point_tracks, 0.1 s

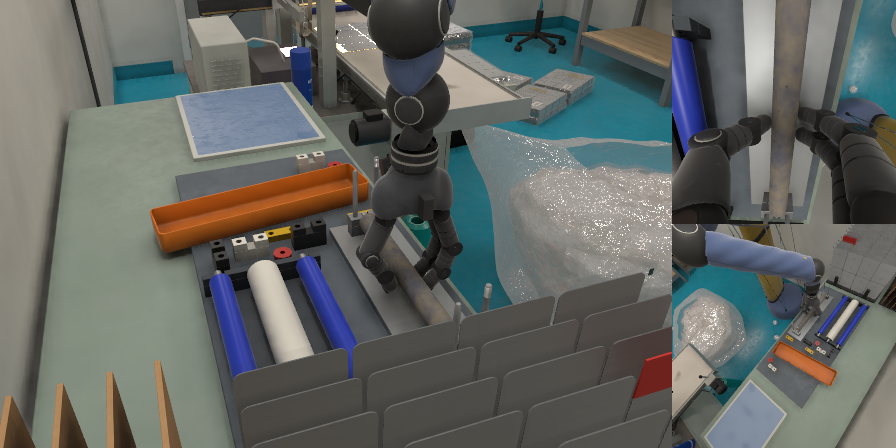R 103 73 857, 2 84 54, 95 -19 26, 32, tips 0 -28 176, 15 27 178, -15 27 178. Base. Camera 1442, -2 -84 -54
0: (410.5, 202.0, 0.793)
1: (389.7, 277.7, 0.850)
2: (422.7, 270.2, 0.864)
3: (0.000, -0.028, 0.176)
4: (0.015, 0.027, 0.178)
5: (-0.015, 0.027, 0.178)
base: (0.000, 0.000, 0.000)

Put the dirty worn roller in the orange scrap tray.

0: (410.6, 201.3, 0.792)
1: (392.9, 276.6, 0.851)
2: (420.5, 270.2, 0.862)
3: (0.000, -0.024, 0.176)
4: (0.015, 0.023, 0.178)
5: (-0.015, 0.023, 0.178)
